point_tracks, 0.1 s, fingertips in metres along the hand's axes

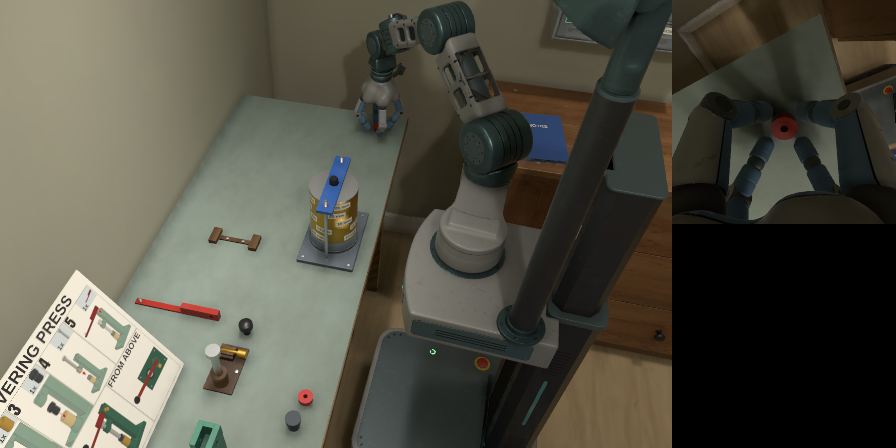R 122 -287 1716, 0 69 73, 10 72 -68, 41, tips 0 -30 157, 30 0 158, 0 30 158, -30 0 158. Base. Camera 1878, 0 -69 -73
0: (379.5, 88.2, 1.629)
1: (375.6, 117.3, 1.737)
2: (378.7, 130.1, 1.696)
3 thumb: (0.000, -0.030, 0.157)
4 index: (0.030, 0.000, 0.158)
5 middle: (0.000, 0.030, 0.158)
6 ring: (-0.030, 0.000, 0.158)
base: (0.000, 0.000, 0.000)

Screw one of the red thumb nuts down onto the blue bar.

0: (379.4, 89.3, 1.631)
1: (375.9, 119.9, 1.734)
2: (378.1, 129.1, 1.704)
3 thumb: (0.000, -0.021, 0.158)
4 index: (0.021, 0.000, 0.158)
5 middle: (0.000, 0.022, 0.157)
6 ring: (-0.022, 0.000, 0.158)
